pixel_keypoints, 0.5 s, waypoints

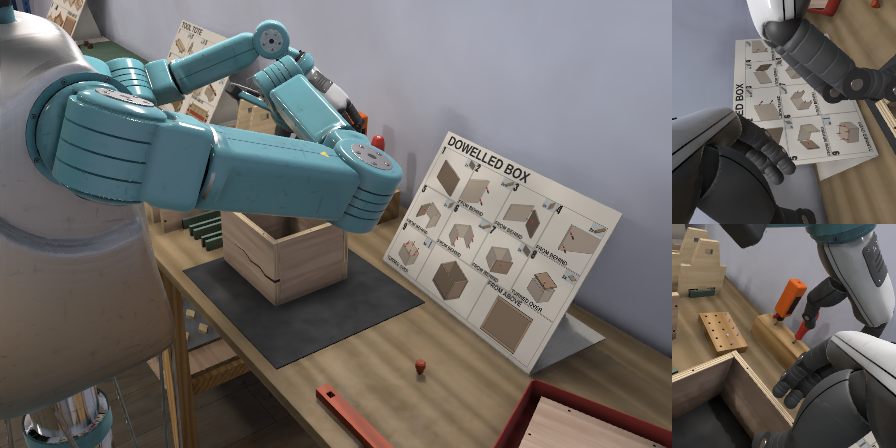R -87 -112 1214, -23 78 58, 52 -40 75, 36, tips 15 22 124, 21 72 125, 4 73 126. L 3 -179 1308, 21 62 75, -85 -26 46, 36, tips 15 -21 124, 21 -72 125, 4 -72 125. Base. Camera 739, 1 -88 -48

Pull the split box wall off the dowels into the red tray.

R465321500442416498462399502t500500500i500500500m500500500 L487293500488359501514368499t500500500i500500500m500500500 B469549428
